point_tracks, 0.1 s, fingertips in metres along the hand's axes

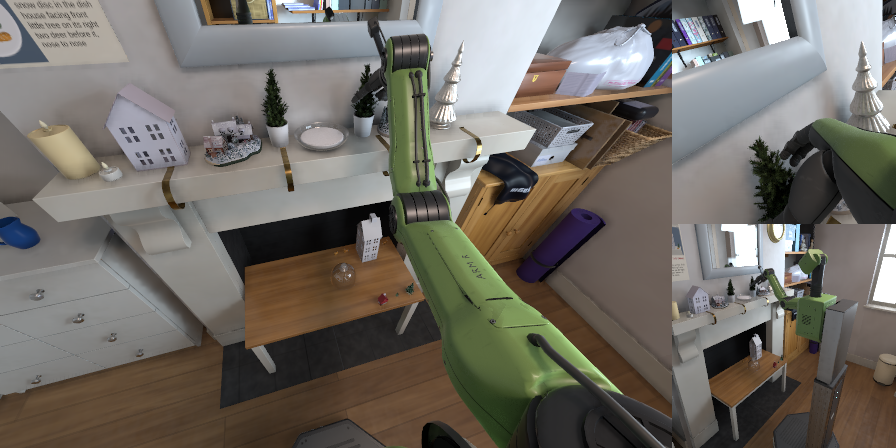R 85 -347 639, -54 8 84, 70 -50 50, 76, tips 15 1 124, 24 92 126, 6 92 126, -10 40 66. Base. Head -14 45. Camera 1064, 0 -71 -70
0: (401.4, 65.4, 0.538)
1: (354.7, 97.9, 0.614)
2: (377.6, 89.6, 0.663)
3 thumb: (0.015, 0.001, 0.124)
4 index: (0.024, 0.092, 0.126)
5 middle: (0.006, 0.092, 0.126)
6 ring: (-0.010, 0.040, 0.066)
base: (0.000, 0.000, 0.000)
head: (-0.249, 0.781)

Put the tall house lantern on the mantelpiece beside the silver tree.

0: (407.3, 58.2, 0.521)
1: (358.8, 92.8, 0.598)
2: (382.4, 84.5, 0.646)
4 index: (0.024, 0.093, 0.126)
5 middle: (0.006, 0.093, 0.126)
head: (-0.248, 0.779)
